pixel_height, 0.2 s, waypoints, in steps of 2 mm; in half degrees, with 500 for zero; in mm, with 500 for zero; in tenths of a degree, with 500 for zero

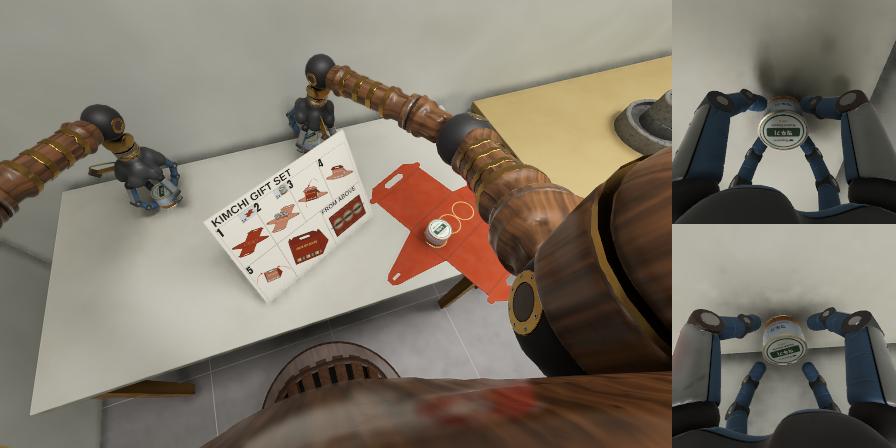R -85 766 783, -17 97 17, -87 -23 43, 94, tips 0 -57 179, 57 0 179, 0 57 179, -57 0 179. L -542 781 552, 0 100 0, -90 0 43, 72, tips 0 45 179, 46 0 179, 0 -47 179, -46 0 179. Base. Camera 1621, 0 87 49, 100 0 0

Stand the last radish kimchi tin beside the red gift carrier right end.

R310137422501500500501t500499500i499500500m500500500r500500500 L162192420500500500478t500496500i492500500m500508500r508500500
